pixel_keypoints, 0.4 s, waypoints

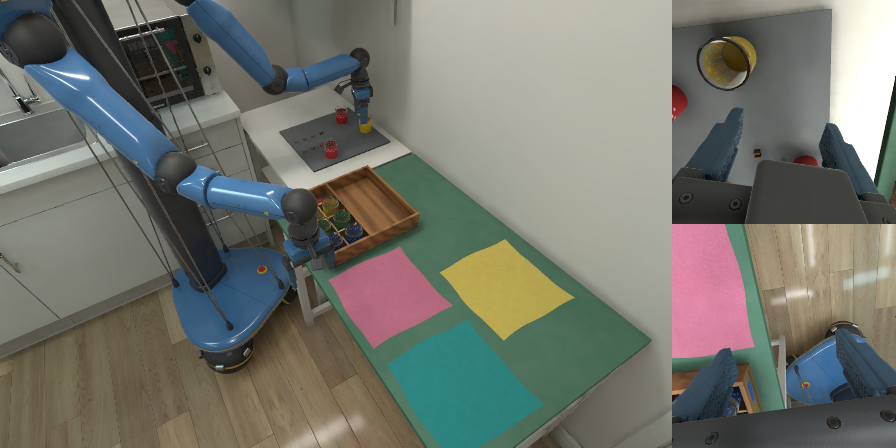R -60 119 952, 7 70 71, -86 40 -31, 94. L 99 -432 1525, 7 70 71, 21 68 -70, 76. Base. Camera 920, -7 -70 -71

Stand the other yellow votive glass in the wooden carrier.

R469522500 L527284535532334534524319532 B500500500
